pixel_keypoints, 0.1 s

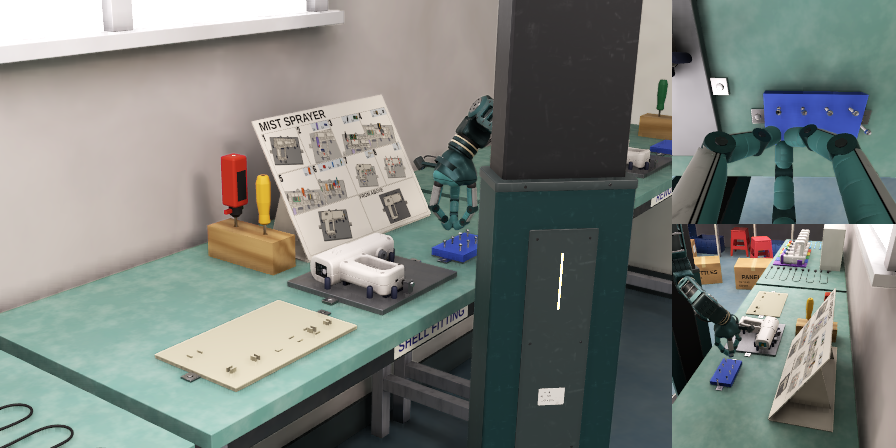R 253 -1 1979, 0 95 31, 93 -11 36, 4, tips 0 -13 151, 8 5 150, -7 4 150. Base. Camera 674, 0 -95 -30

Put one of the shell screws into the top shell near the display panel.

R612423504604505503616502504t500497502i505503503m495503503 B500500500
